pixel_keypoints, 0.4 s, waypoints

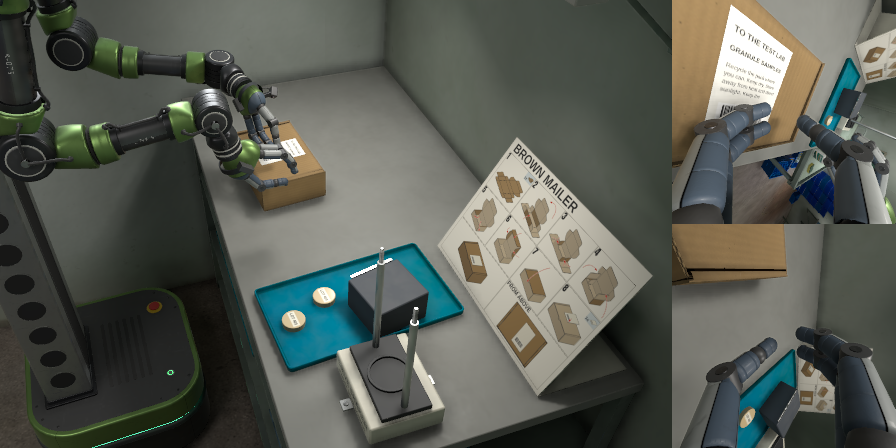R -112 -108 1441, 75 24 62, 53 -77 -35, 20, tips 0 -16 147, 12 21 147, -12 21 146. L -155 -195 1589, 44 89 11, 50 -14 -86, 28, tips 0 23 145, 12 -22 147, -12 -22 146. Base. Camera 1814, 0 -75 -66

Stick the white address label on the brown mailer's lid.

R403401500445434499452416501t500500500i500500500m500500500 L409325507437387505427396508t500500500i500500500m500500500 B500500500
